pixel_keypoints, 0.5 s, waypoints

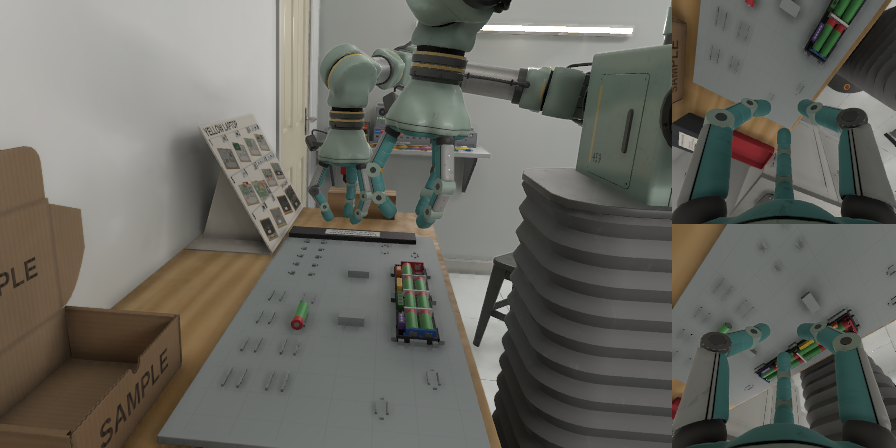R 14 -20 908, -3 96 28, 97 -4 23, 36, tips 0 -27 147, 23 13 147, -23 13 147. L 92 -17 612, -13 95 28, 60 -15 78, 37, tips 0 27 147, 22 -13 146, -23 -13 146. Base. Camera 376, 3 -96 -27

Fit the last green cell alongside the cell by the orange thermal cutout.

R477461372459571386492573370t500501500i500500500m499501500 L588237220578434250573450219t500501500i500500500m500500500 B500500500
